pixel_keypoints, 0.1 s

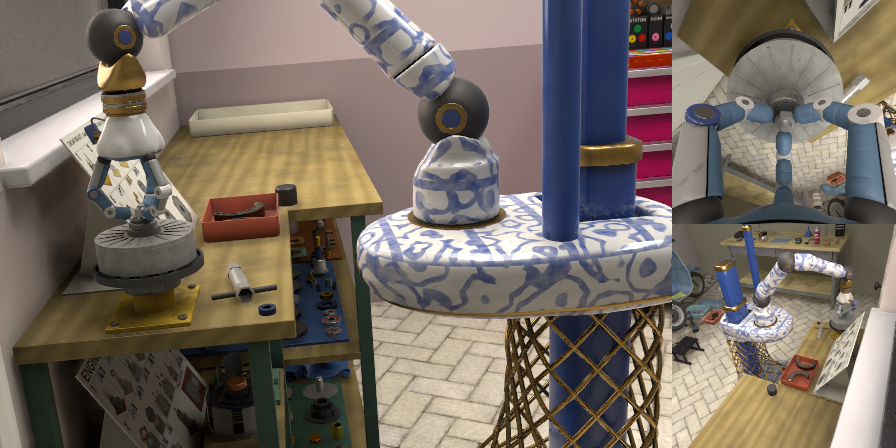R -279 -11 1112, 7 96 29, 94 -16 31, 26, tips 0 -21 132, 18 10 132, -18 10 132. Camera 1225, -7 -96 -28

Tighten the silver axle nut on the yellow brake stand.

R294364500289492499324484501t500500500i500500500m500500500
